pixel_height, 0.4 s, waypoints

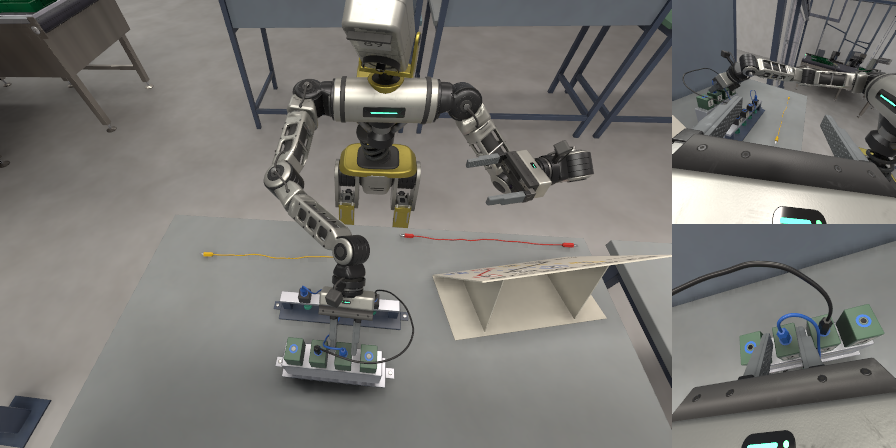R -14 671 177, -10 67 -74, -99 0 14, 34. L 309 507 492, -99 7 -10, -10 1 99, 110. Base. Camera 842, -4 80 60, 100 5 0

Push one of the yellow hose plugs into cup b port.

R345315231500500500501 L481180336 B500500500
